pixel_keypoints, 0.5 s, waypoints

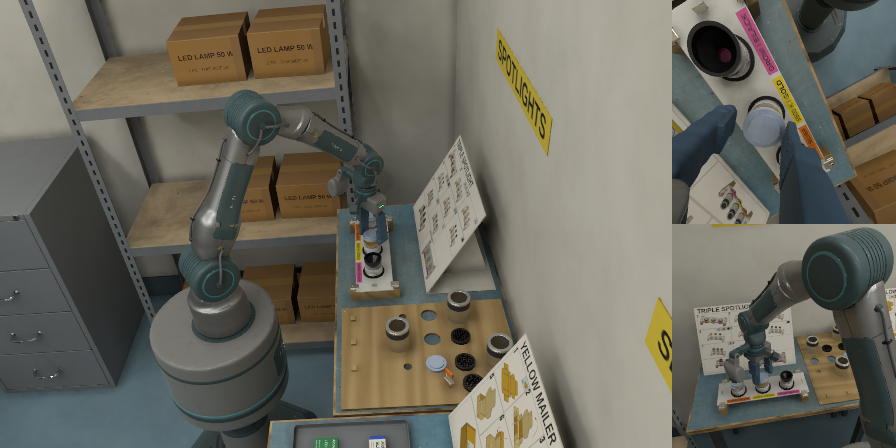R 87 19 1779, 2 76 65, -70 -45 55, 57. Base. Camera 1183, -10 -80 -60

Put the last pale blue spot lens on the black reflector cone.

R530453483539511484520493483 B500500500
